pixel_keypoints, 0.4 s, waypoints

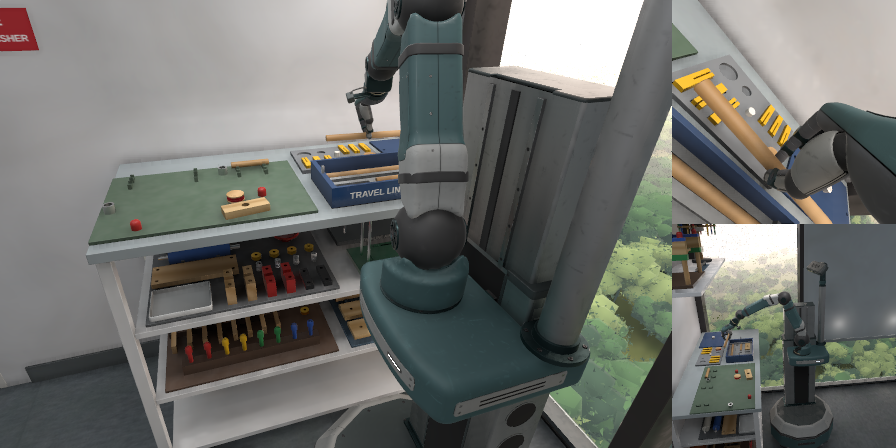R 89 -260 1157, 14 81 57, -29 -51 81, 4, tips 16 33 124, 16 60 125, 7 45 63. Base. Camera 460, 1 -87 -49

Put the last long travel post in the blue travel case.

R528329470534395469532392464t501511497i502489497m500500500 B500500499
